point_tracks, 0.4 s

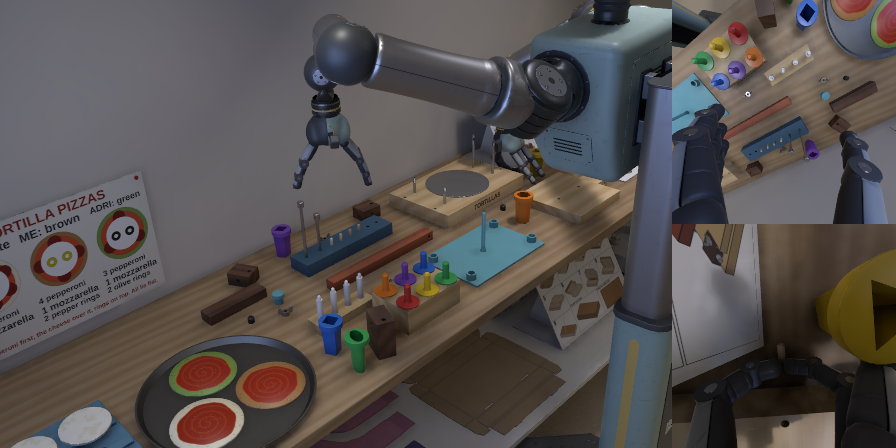R 536 -159 2199, 23 82 53, 68 25 -69, 2, tips 0 -12 129, 23 92 138, 0 8 130, -23 92 138. L -8 -98 1543, 8 88 47, -99 11 -5, 126, tips 0 76 145, 23 -74 147, 0 -74 147, -23 -74 147. Base. Camera 949, -8 -88 -47
0: (506.4, 136.4, 2.136)
1: (507.4, 170.4, 2.206)
2: (513.5, 171.8, 2.191)
3: (0.000, -0.012, 0.129)
4: (0.023, 0.092, 0.138)
5: (0.000, 0.008, 0.130)
6: (-0.023, 0.092, 0.138)
10: (326.6, 124.5, 1.486)
11: (297.3, 181.0, 1.540)
12: (364.9, 173.4, 1.547)
13: (0.000, 0.076, 0.145)
14: (0.023, -0.074, 0.147)
15: (0.000, -0.074, 0.147)
16: (-0.023, -0.074, 0.147)
base: (0.000, 0.000, 0.000)

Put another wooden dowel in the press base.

0: (506.4, 131.9, 2.129)
1: (507.6, 166.2, 2.199)
2: (513.2, 167.4, 2.185)
3: (0.000, -0.009, 0.127)
4: (0.023, 0.095, 0.136)
5: (0.000, 0.005, 0.129)
6: (-0.023, 0.092, 0.137)
10: (326.6, 124.6, 1.486)
11: (297.3, 181.1, 1.539)
12: (364.9, 173.5, 1.547)
